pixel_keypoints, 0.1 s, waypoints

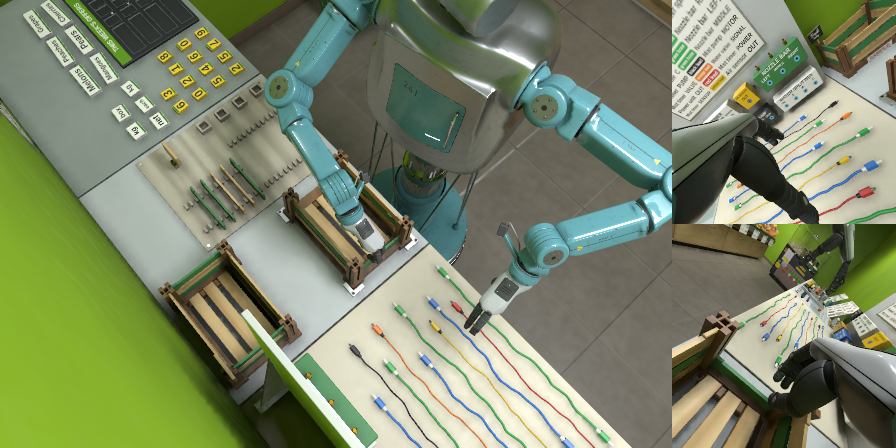R 80 63 1449, -1 40 92, 64 70 -30, 15, tips 15 32 124, 24 62 125, 7 62 125. L 329 182 1286, 0 38 93, 64 -71 30, 96, tips 15 12 123, 21 -106 124, 4 -106 125. Base. Camera 1476, 0 -38 -92

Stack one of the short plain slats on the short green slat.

R512478476507500479515521476t500500500i500499500m500500500 L661599500 B500500500
